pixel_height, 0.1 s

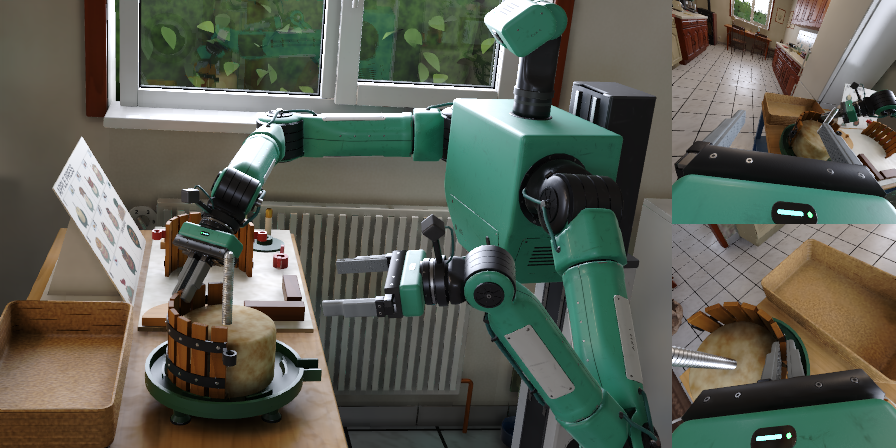R -217 632 1442, -35 73 -59, -86 1 51, 9. L 40 489 1175, -96 20 17, 15 -13 98, 110. Base. Camera 801, 2 32 95, 100 -7 0

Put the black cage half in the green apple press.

R183294165499500500491 L338285313500500500500 B500500500
